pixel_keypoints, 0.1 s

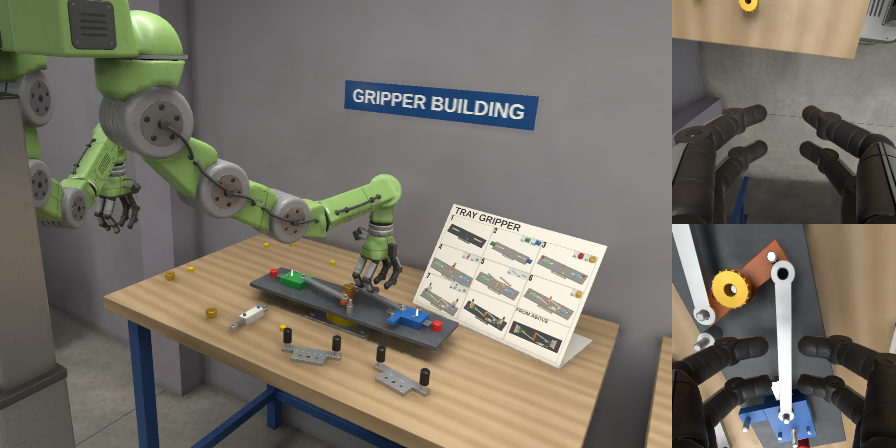R 101 164 1371, -5 95 32, 74 -18 65, 22, tips 19 -19 131, 18 19 130, -18 19 131, -18 -19 131. L -623 4 1557, -4 95 32, -47 26 -84, 30, tips 19 23 146, 18 -23 146, -18 -23 146, -18 23 147. Base. Camera 1534, 4 -95 -32

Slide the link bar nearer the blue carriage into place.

R541539507532608507543602507t500500500i500500500m500500500r500500500 L280440500278503503290498498t500500500i500500500m500500500r500499500 B500500500
